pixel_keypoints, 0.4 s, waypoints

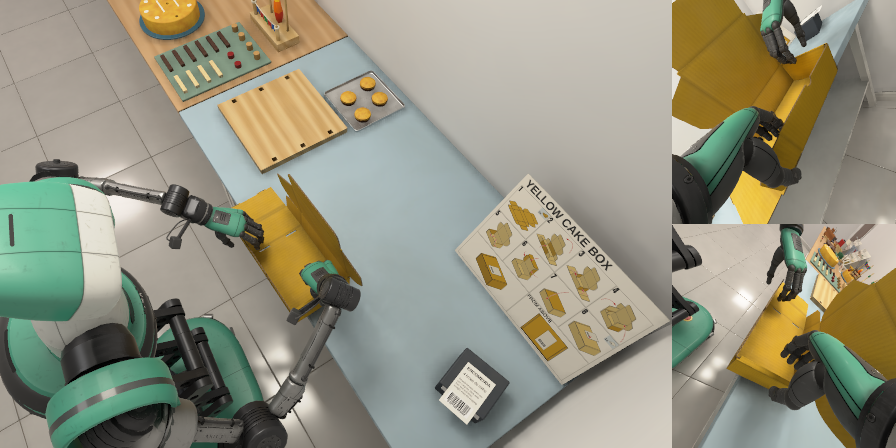R -48 167 1172, 5 49 87, -51 -74 44, 49, tips 15 17 124, 21 83 125, 4 79 125, -13 75 122, -28 81 110. L -248 54 1286, 22 50 84, -97 -1 26, 62, tips 15 -8 124, 21 -85 125, 4 -86 125, -13 -86 122, -27 -84 111. Base. Camera 1965, -1 -48 -88

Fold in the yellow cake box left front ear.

R464549514470603508468557516t500493500i501502500m500507500r500511500l501508500 L382492515392526513419523509t500500500i500501500m500500500r500500500l499496499 B500500500
